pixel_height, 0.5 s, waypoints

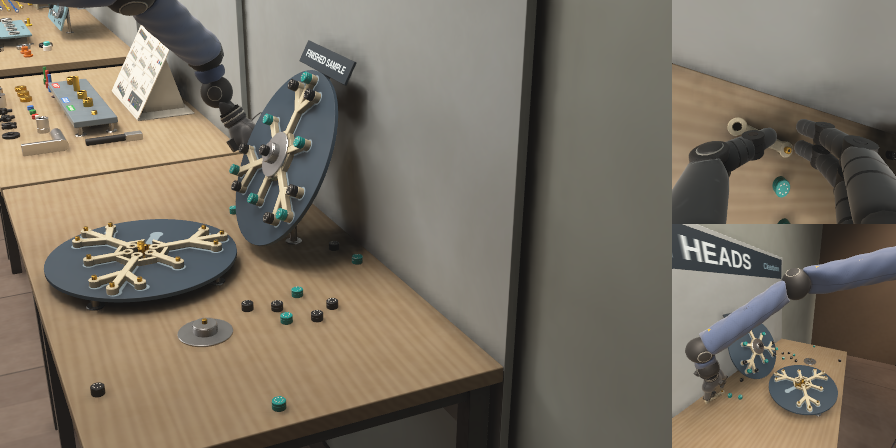R -159 780 2127, 52 85 -12, 47 -40 -79, 24, tips 0 -21 175, 15 25 178, -15 25 178. Base. Camera 822, -1 39 92, 100 2 0

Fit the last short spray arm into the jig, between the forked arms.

R258176053499500500523t500478506i500499500m500500500
